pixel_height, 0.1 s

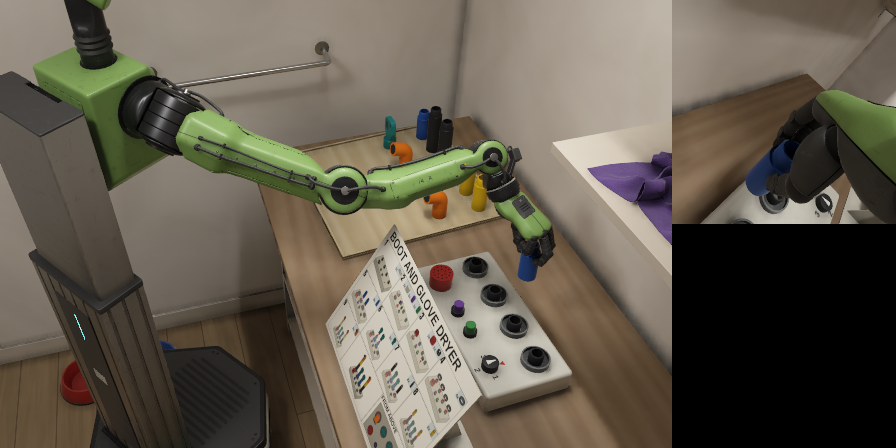R 375 971 991, 11 99 -3, 62 -9 -78, 28, tips 16 25 124, 25 68 125, 6 68 125, -10 43 55. Base. Camera 1187, -1 67 75, 100 2 0

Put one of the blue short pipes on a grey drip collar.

R527266206501515501485t504539483i496478492m499480491r500500500 B500500500
